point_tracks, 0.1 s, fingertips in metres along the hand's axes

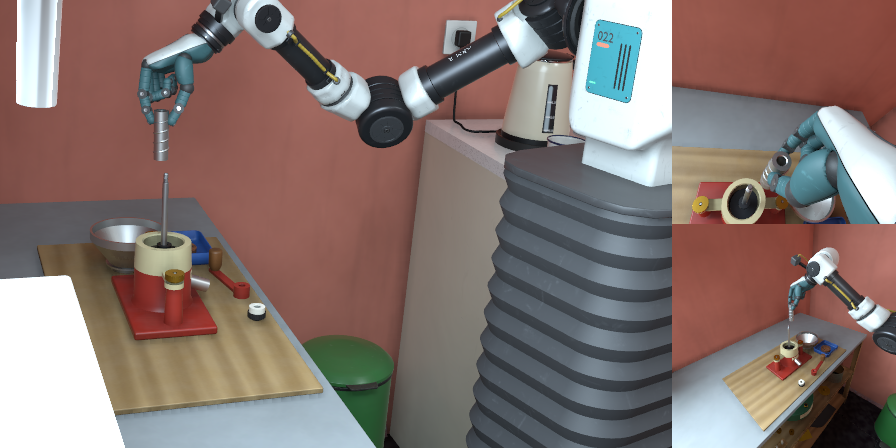R -272 -168 1589, -10 100 -1, -100 -10 -1, 7, tips 16 31 124, 16 62 125, 7 45 63, -10 42 56, -22 41 51. Base. Camera 714, 8 -94 -33
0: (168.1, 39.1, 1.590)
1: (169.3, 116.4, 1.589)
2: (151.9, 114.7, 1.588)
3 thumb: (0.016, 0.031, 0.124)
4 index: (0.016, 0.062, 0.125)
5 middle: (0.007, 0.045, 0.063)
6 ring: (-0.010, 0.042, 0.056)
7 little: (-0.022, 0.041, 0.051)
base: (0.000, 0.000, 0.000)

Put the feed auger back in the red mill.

0: (172.0, 43.3, 1.570)
1: (172.5, 121.4, 1.568)
2: (159.4, 120.3, 1.567)
3 thumb: (0.018, 0.046, 0.119)
4 index: (0.018, 0.047, 0.120)
6 ring: (-0.011, 0.042, 0.056)
7 little: (-0.021, 0.040, 0.051)
